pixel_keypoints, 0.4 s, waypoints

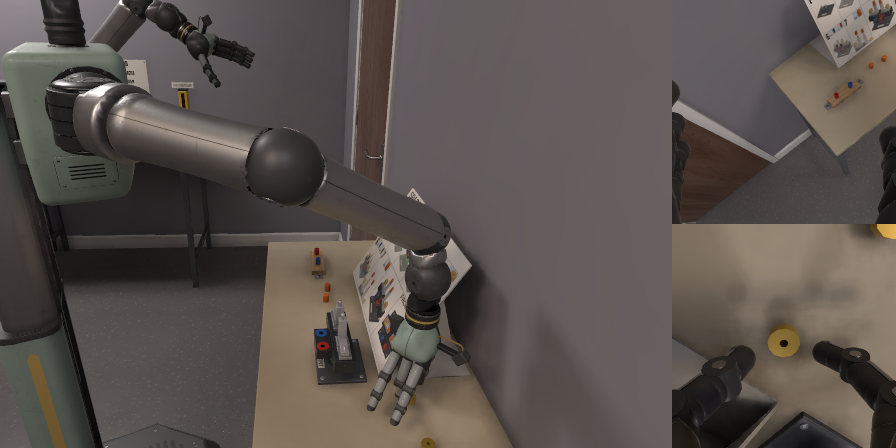R 143 304 837, -5 92 39, -63 27 -73, 38, tips 0 -29 145, 23 98 133, 0 27 147, -23 102 130. L -299 -445 1282, 78 62 6, -48 66 -58, 126, tips 0 76 145, 23 -74 147, 0 -74 147, -23 -74 147. Camera 657, 3 -91 -41

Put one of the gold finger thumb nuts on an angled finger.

R581670506579736504567759507t500500500i500503497m500498500r500500500 L363229500380287500411253500
